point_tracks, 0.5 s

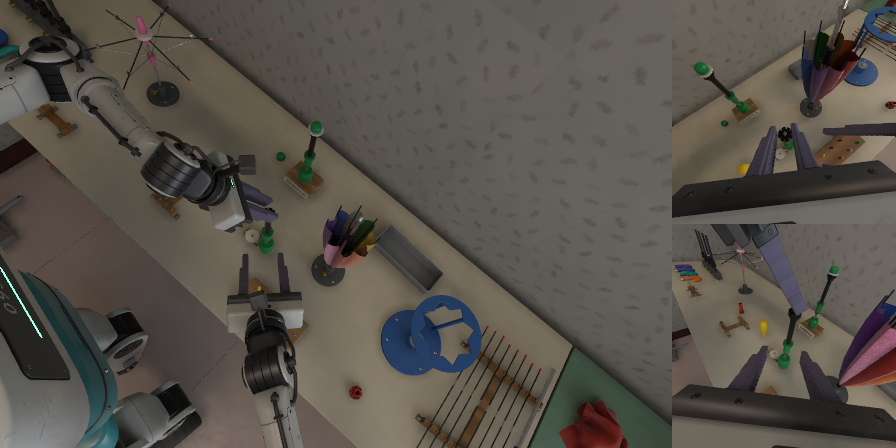R -151 77 769, -19 -56 81, 98 -1 21, 60. L -139 -30 755, 35 17 92, 34 89 -30, 26. Base. Camera 935, 19 -39 -90
0: (264.0, 302.1, 0.672)
1: (242.6, 260.7, 0.761)
2: (281.6, 259.4, 0.778)
10: (231.0, 193.5, 0.645)
11: (270.3, 218.1, 0.748)
12: (263.8, 198.4, 0.762)
base: (0.000, 0.000, 0.000)

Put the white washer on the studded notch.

0: (263.9, 302.1, 0.672)
1: (242.5, 260.7, 0.761)
2: (281.5, 259.4, 0.778)
10: (211.8, 185.9, 0.618)
11: (255.7, 223.4, 0.713)
12: (247.7, 190.1, 0.740)
